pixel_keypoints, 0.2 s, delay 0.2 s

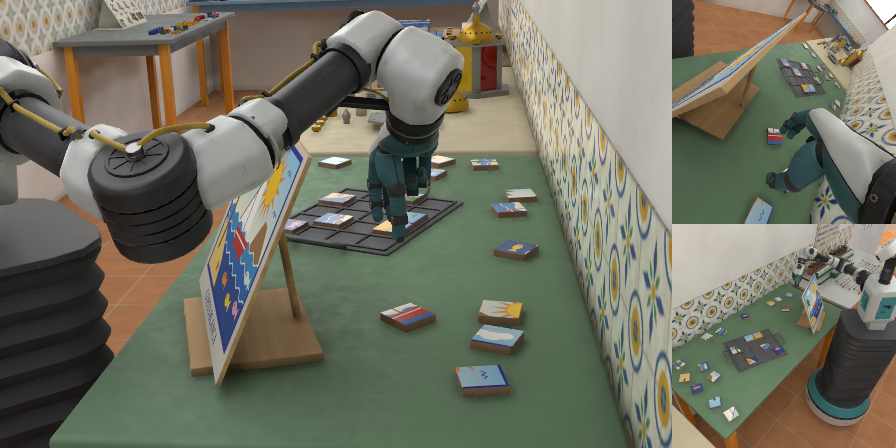R 67 -5 1142, 4 95 31, -16 -30 94, 64, tips 15 7 124, 24 86 125, 6 86 126, -10 40 66, -21 39 59. Base. Camera 1341, -4 -95 -31

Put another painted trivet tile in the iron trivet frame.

R552347501561508501547477501t500500500i500500500m500500500r500500500l500500500 B496488494
